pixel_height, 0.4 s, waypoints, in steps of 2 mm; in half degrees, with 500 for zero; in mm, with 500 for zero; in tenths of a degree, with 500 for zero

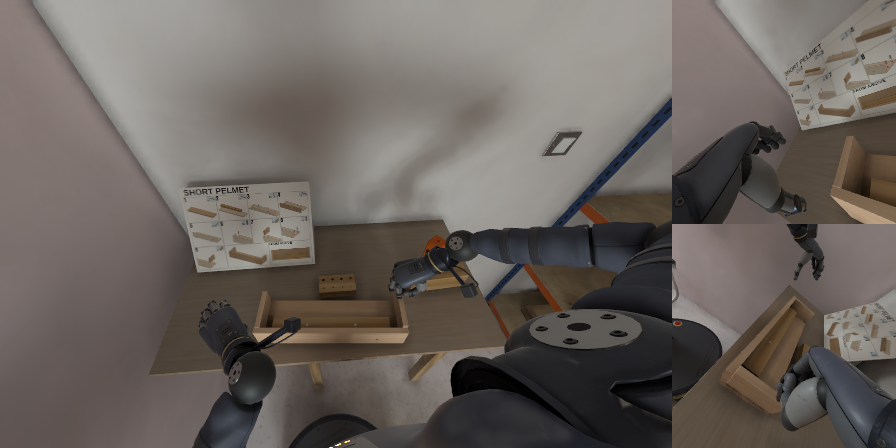R 188 638 329, -1 100 -3, -100 -2 -6, 0, tips 26 49 84, 17 54 126, 6 44 76, -10 40 70, -24 38 66. L -249 591 232, -30 91 30, 63 42 -65, 81, tips 15 1 124, 21 -95 126, 4 -95 126, -12 -96 122, -28 -96 107. Base. Camera 1603, 0 72 69, 100 0 0

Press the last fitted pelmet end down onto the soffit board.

R402296482500505500500t496496497i501494499m500500499r500500497l502500495 L232323506500500500501t500500500i500499500m500500500r500500500l500500500 B500500500
